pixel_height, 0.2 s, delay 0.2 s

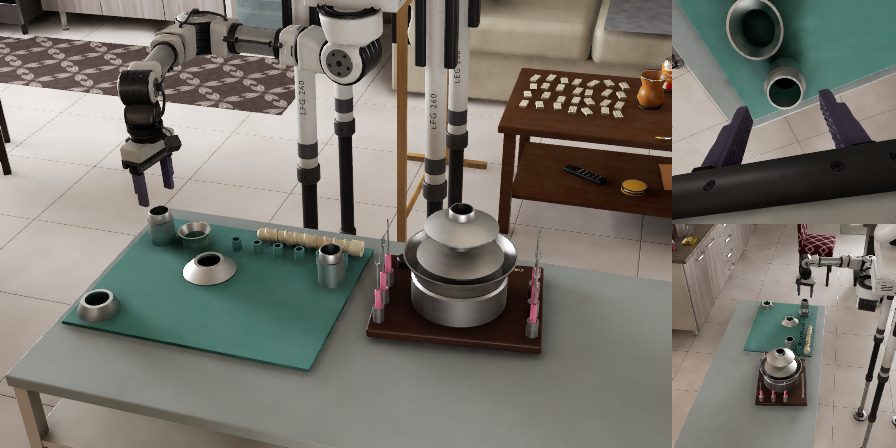R -390 902 1598, 1 100 0, -50 0 -87, 67. Base. Camera 1024, -2 53 85, 100 4 0

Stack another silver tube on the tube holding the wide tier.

R155196109500500501500 B500500500
